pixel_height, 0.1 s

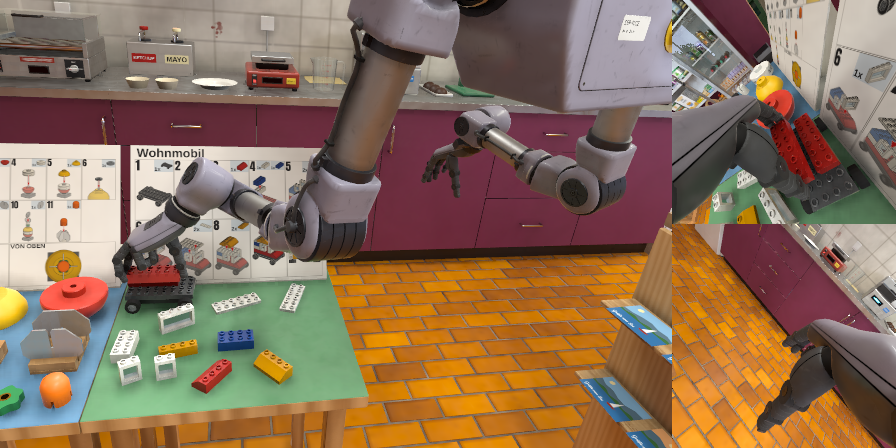R 315 449 1222, 0 100 0, -52 0 86, 96, tips 15 -12 123, 26 105 124, 5 106 125, -16 106 122, -40 102 103. L -315 519 815, 0 100 0, 99 0 17, 91, tips 16 6 125, 25 -101 125, 5 -100 125, -12 -43 55, -28 -41 51. Base. Camera 597, 3 43 90, 100 -7 0

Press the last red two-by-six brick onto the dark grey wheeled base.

R440184148 L150272077500499500485t502457500i499521503m500523498r500500500l500500500
